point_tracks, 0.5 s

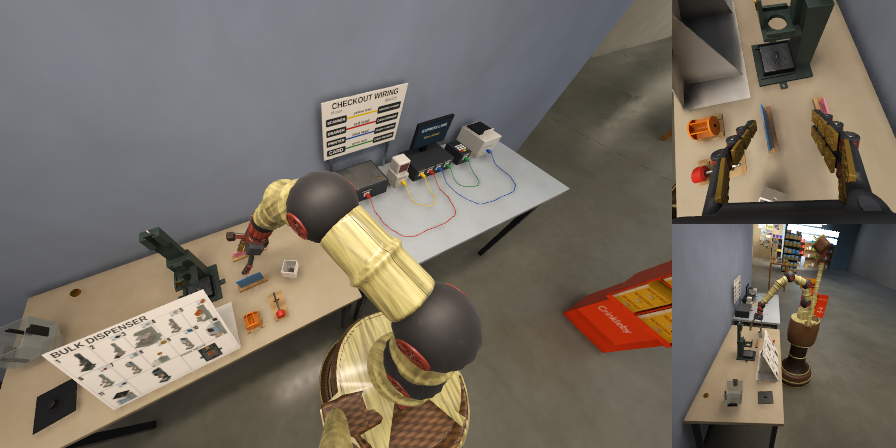R -363 143 887, -50 56 66, -26 -82 50, 86. Base. Camera 1715, 0 -58 -82
0: (251.2, 244.0, 0.808)
1: (244.1, 271.6, 0.860)
2: (242.8, 247.2, 0.914)
base: (0.000, 0.000, 0.000)

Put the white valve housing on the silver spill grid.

0: (271.2, 237.1, 0.771)
1: (273.4, 265.9, 0.839)
2: (278.7, 241.5, 0.900)
